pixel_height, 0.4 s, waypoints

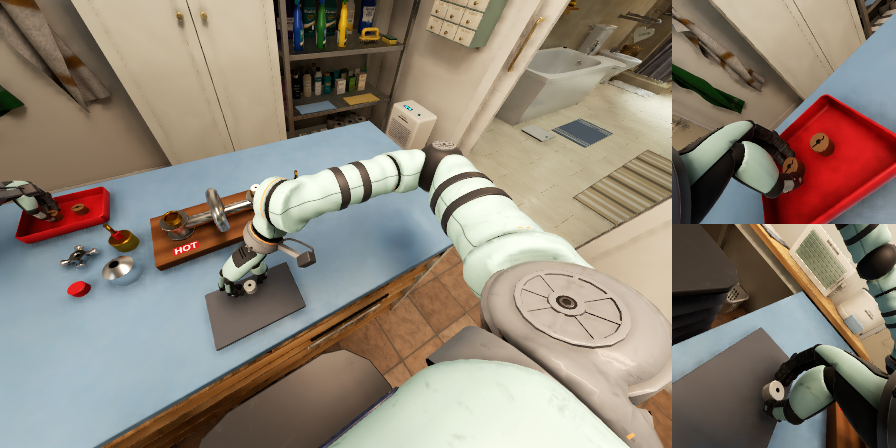R -135 437 173, 0 100 0, -87 0 -50, 27, tips 13 20 104, 20 60 105, 6 60 105. L -615 443 328, 0 100 0, 57 0 -82, 17, tips 13 -24 104, 20 -53 105, 5 -54 105. Base. Camera 466, 7 79 61, 100 -8 0

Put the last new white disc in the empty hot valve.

R249283030500500500490t500504500i500493500m500494500 L050212024499500500503t500501500i500499500m500498500
